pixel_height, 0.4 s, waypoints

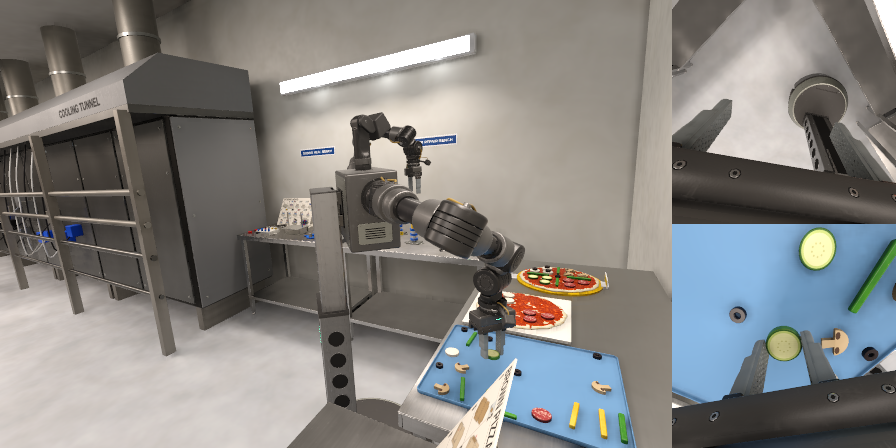R 377 557 846, 0 100 0, -97 0 -25, 37. L 385 212 1763, 0 100 0, 10 0 -100, 110. Base. Camera 624, -2 20 98, 100 8 0

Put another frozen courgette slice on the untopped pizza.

R496314095500509501498 L414189411500500500500 B500500500
